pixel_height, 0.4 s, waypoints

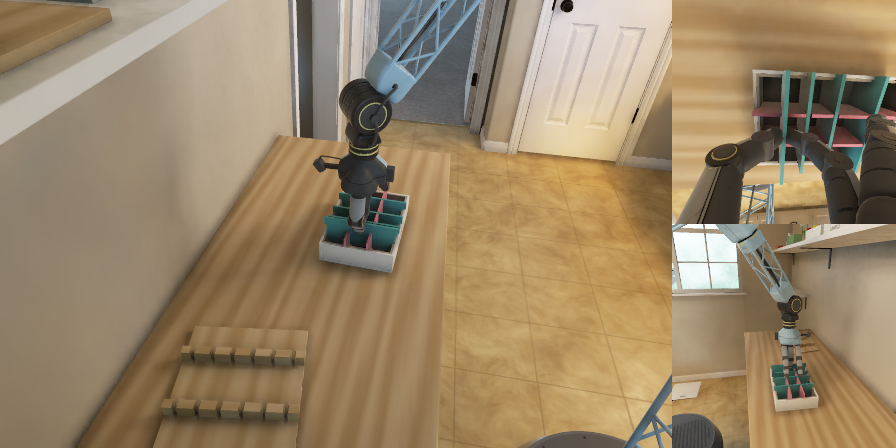R 67 661 904, 2 100 6, 25 -6 97, 0, tips 0 -12 175, 30 111 168, 0 10 177, -30 125 156. Base. Camera 757, 1 60 80, 100 -2 0

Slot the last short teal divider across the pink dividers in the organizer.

R360224086500500500500t500516492i500500500m500475487r500500500 B500500500
